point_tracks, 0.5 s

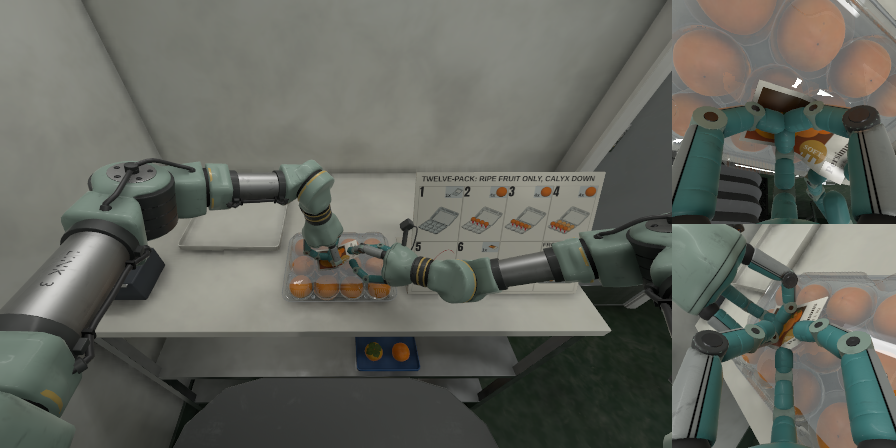R 49 74 670, -79 -14 60, 45 54 71, 20, tips 0 -18 147, 15 9 147, -16 9 147. L -17 87 714, 14 70 70, 48 -67 57, 0, tips 0 8 132, 6 -4 131, -7 -3 132. Base. Head 0 45. Camera 626, 0 -70 -71
0: (401.9, 265.5, 0.598)
1: (351.9, 249.9, 0.655)
2: (358.6, 257.6, 0.684)
3: (0.000, -0.018, 0.147)
4: (0.015, 0.009, 0.147)
5: (-0.016, 0.009, 0.147)
10: (320.1, 224.7, 0.629)
11: (330.3, 254.4, 0.719)
12: (326.4, 260.2, 0.708)
13: (0.000, 0.008, 0.132)
14: (0.006, -0.004, 0.131)
15: (-0.007, -0.003, 0.132)
base: (0.000, 0.000, 0.000)
head: (0.000, 0.786)

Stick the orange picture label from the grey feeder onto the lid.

0: (407.1, 270.9, 0.588)
1: (355.8, 254.6, 0.645)
2: (362.4, 262.3, 0.674)
3: (0.000, -0.017, 0.147)
10: (320.0, 225.7, 0.632)
11: (330.3, 255.2, 0.722)
12: (326.4, 261.0, 0.710)
13: (0.000, 0.006, 0.132)
14: (0.004, -0.002, 0.131)
15: (-0.005, -0.001, 0.130)
